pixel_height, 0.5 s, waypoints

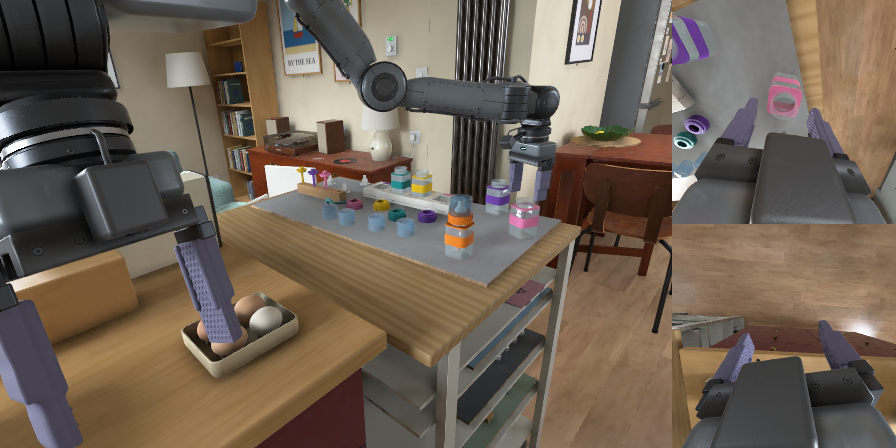R -122 157 185, 23 94 -25, -55 -9 -83, 94. L 446 307 906, 0 100 0, 30 0 -95, 72. Base. Camera 436, -3 37 93, 100 7 0

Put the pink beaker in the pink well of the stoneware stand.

R151364279 L524209081 B500500500
